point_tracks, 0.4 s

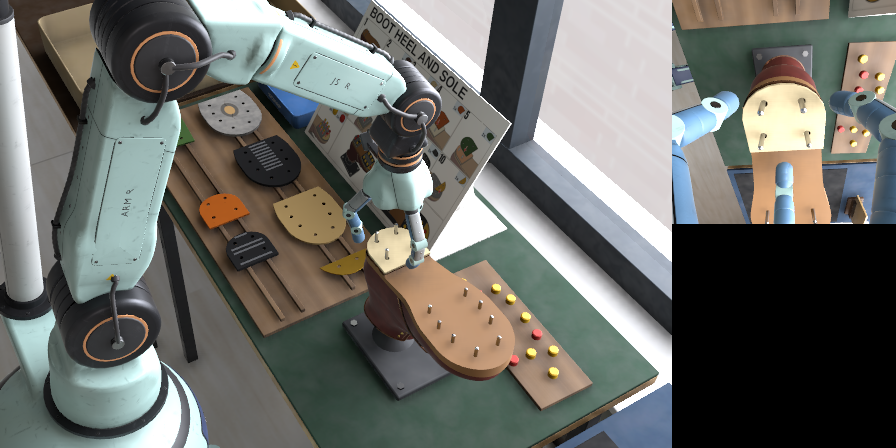R 85 18 1269, 0 70 72, 100 5 -4, 86, tips 0 -51 147, 44 25 147, -44 26 147. Base. Camera 1947, 1 -70 -72
0: (397.4, 174.6, 1.183)
1: (356.9, 233.5, 1.271)
2: (429.4, 236.9, 1.267)
3: (0.000, -0.051, 0.147)
4: (0.044, 0.025, 0.147)
5: (-0.044, 0.026, 0.147)
base: (0.000, 0.000, 0.000)

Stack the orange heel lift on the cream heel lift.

0: (375.5, 141.1, 1.176)
1: (334.9, 202.6, 1.265)
2: (410.5, 206.0, 1.260)
3: (0.000, -0.053, 0.147)
4: (0.046, 0.026, 0.147)
5: (-0.046, 0.027, 0.147)
